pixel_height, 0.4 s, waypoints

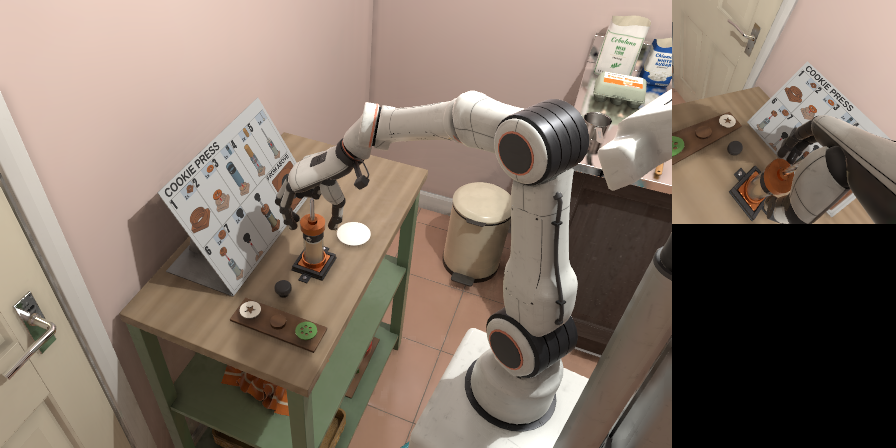R -53 912 990, 1 100 1, -99 0 15, 68, tips 21 22 177, 34 111 178, 9 111 178, -14 57 93, -30 56 85. Base. Camera 1057, 0 68 73, 100 0 0

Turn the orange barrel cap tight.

R312220145499423500496t500503500i500498500m500498500r500500500l500500500
